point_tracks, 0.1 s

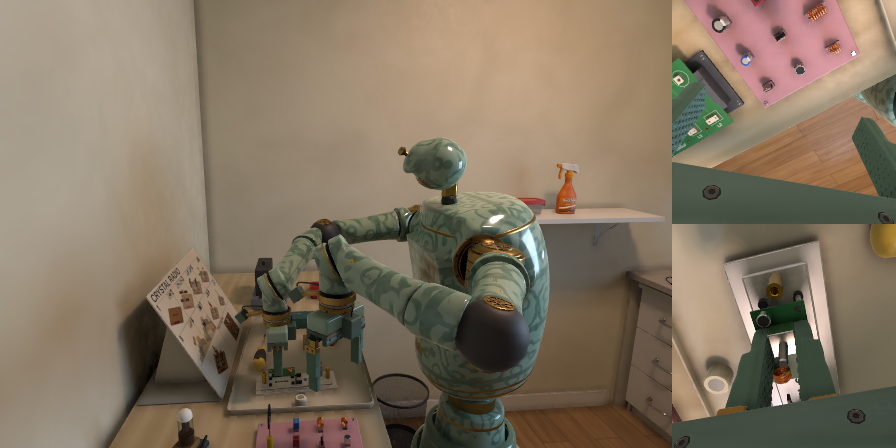R -141 350 1028, 0 98 20, -15 -20 97, 17. L 1 269 782, 0 98 20, 64 -15 76, 110. Base. Camera 605, 0 -98 -20
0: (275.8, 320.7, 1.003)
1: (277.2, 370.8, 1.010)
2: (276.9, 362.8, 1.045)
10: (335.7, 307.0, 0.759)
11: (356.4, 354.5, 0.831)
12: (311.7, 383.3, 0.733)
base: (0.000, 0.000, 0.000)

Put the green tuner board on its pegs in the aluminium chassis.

0: (275.8, 322.7, 1.006)
1: (277.2, 372.0, 1.015)
2: (276.9, 365.2, 1.045)
10: (335.9, 307.0, 0.759)
11: (356.6, 354.5, 0.832)
12: (311.9, 383.3, 0.733)
